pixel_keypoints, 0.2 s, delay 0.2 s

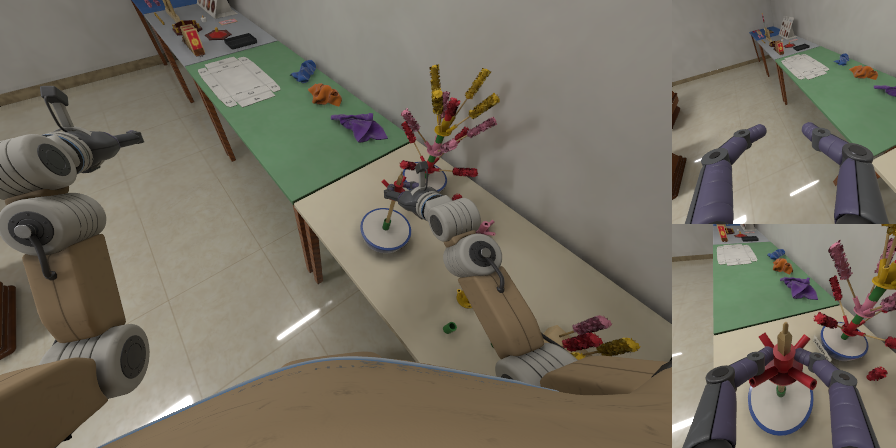R 166 -99 674, -19 -39 90, 97 -19 13, 20, tips 0 -18 146, 0 18 146. L -440 -174 508, -27 -45 85, 96 -16 23, 41, tips 0 29 146, 0 -28 147. Base. Head -7 55. Camera 754, 0 -56 -83

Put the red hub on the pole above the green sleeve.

R575495613551473598560471594t500509497i500487496 L245386500299366501259370499t500500500i500499500 B500500500
